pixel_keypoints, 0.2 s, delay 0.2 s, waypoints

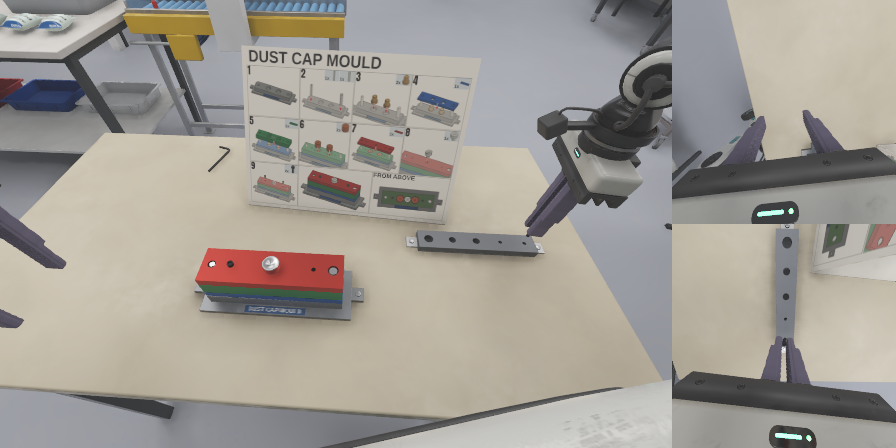R 350 3 507, 0 63 78, 19 -76 62, 9. L -389 82 367, 0 63 78, 6 -77 63, 70. Base. Camera 467, 0 -63 -77

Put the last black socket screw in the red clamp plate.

R703420439669509454661497444 L114508499218550500167647500 B500500500
